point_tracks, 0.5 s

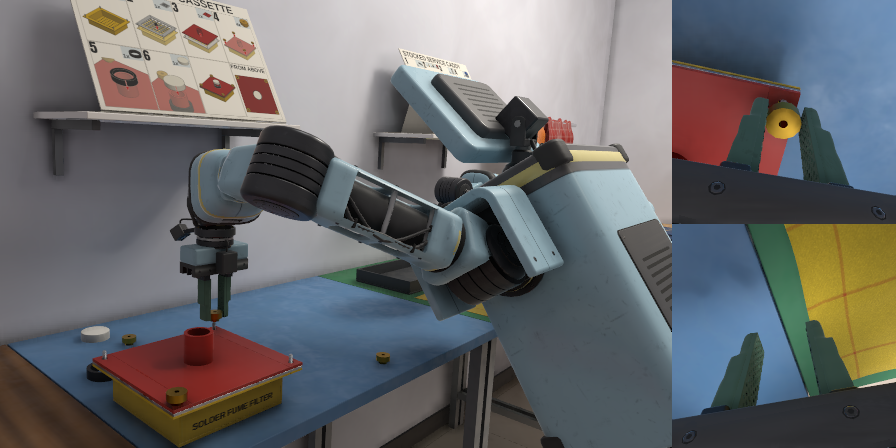R 281 126 1384, -3 99 15, 73 -8 67, 35. L -215 154 977, -4 99 14, 68 -8 73, 26. Base. Camera 410, 4 -99 -15
0: (450.3, 225.9, 1.366)
1: (440.5, 274.8, 1.365)
2: (453.7, 271.6, 1.403)
10: (214.1, 243.6, 0.960)
11: (224.0, 307.9, 0.994)
12: (202.1, 312.9, 0.960)
base: (0.000, 0.000, 0.000)

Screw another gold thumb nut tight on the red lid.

0: (450.2, 225.9, 1.366)
1: (440.5, 274.8, 1.366)
2: (453.7, 271.7, 1.403)
10: (214.0, 246.5, 0.961)
11: (222.6, 311.0, 0.993)
12: (203.4, 315.5, 0.963)
